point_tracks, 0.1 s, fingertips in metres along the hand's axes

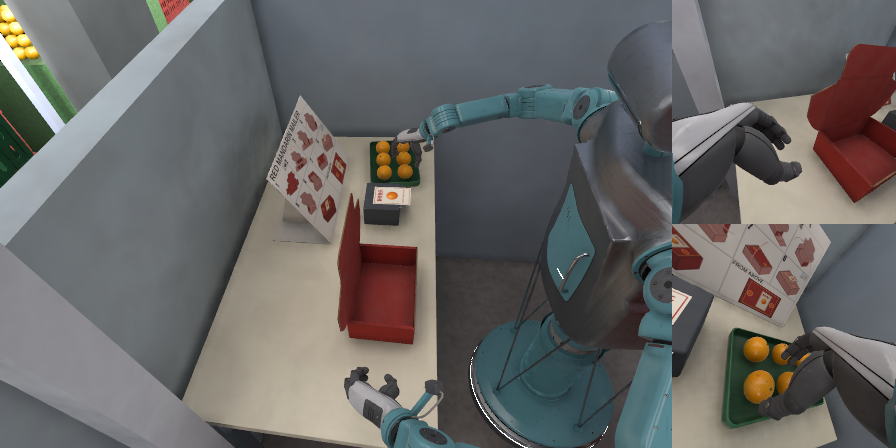R 236 -221 1344, 5 64 77, -78 -46 43, 71, tips 15 4 124, 21 89 125, 4 90 126. L 79 301 784, 24 -5 97, 97 11 -23, 31, tips 15 -24 124, 21 -70 125, 5 -70 125. Base. Camera 952, -10 -67 -74
0: (408.2, 128.8, 1.251)
1: (416.5, 163.1, 1.324)
2: (393.6, 152.6, 1.363)
3 thumb: (0.015, 0.004, 0.124)
4 index: (0.021, 0.089, 0.125)
5 middle: (0.004, 0.090, 0.126)
10: (364.9, 405.8, 0.668)
11: (387.9, 378.1, 0.778)
12: (362.3, 372.9, 0.790)
13 thumb: (0.015, -0.024, 0.124)
14 index: (0.021, -0.070, 0.125)
15 middle: (0.005, -0.070, 0.125)
base: (0.000, 0.000, 0.000)

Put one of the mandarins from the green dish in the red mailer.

0: (407.7, 133.3, 1.260)
1: (414.9, 166.7, 1.335)
2: (394.2, 157.1, 1.371)
3 thumb: (0.015, 0.010, 0.124)
4 index: (0.021, 0.082, 0.125)
5 middle: (0.004, 0.084, 0.126)
10: (364.9, 405.8, 0.668)
11: (387.9, 378.1, 0.778)
12: (362.4, 373.0, 0.790)
